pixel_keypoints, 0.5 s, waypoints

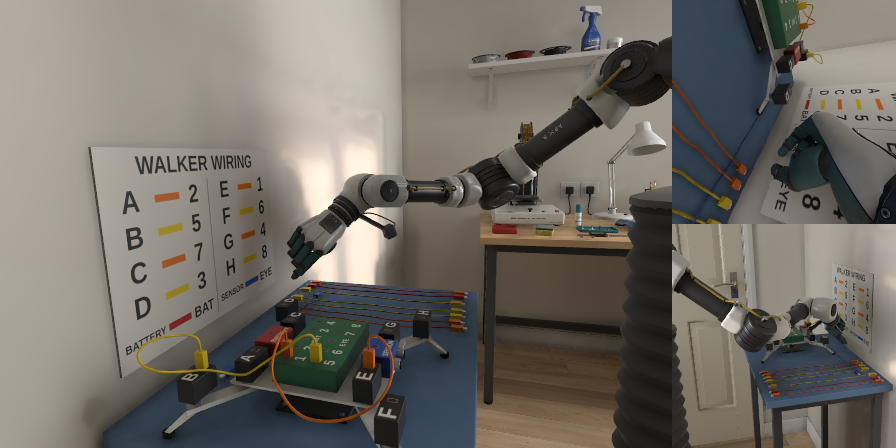R -76 99 821, -59 75 32, -31 15 -94, 3, tips 15 33 125, 15 61 126, 6 43 74, -10 40 66, -21 39 59. Base. Camera 324, -4 -99 -16

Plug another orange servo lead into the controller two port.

R492537521458591520454594527t500500500i500500500m500500499r500500500l500500500 B499500500
